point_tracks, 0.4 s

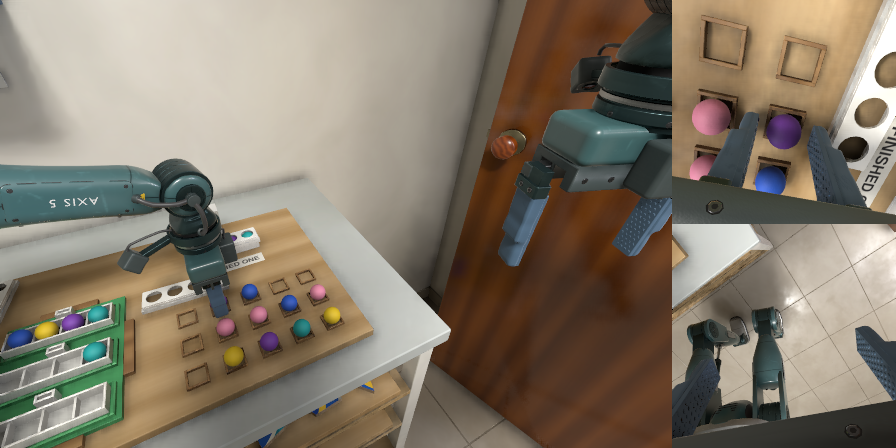R 222 20 303, 0 81 58, 99 -7 10, 110. L -195 123 532, 0 81 59, -46 -52 72, 41. Base. Camera 448, 0 -81 -58
0: (641.9, 115.5, 0.233)
1: (505.8, 249.3, 0.297)
2: (633.4, 238.9, 0.310)
10: (198.2, 240.8, 0.462)
11: (213.1, 285.3, 0.554)
12: (220.2, 310.6, 0.510)
base: (0.000, 0.000, 0.000)

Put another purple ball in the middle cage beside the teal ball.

0: (641.4, 114.9, 0.233)
1: (505.5, 248.9, 0.297)
2: (633.2, 238.5, 0.310)
10: (198.1, 240.9, 0.462)
11: (214.0, 288.6, 0.548)
12: (219.1, 306.9, 0.517)
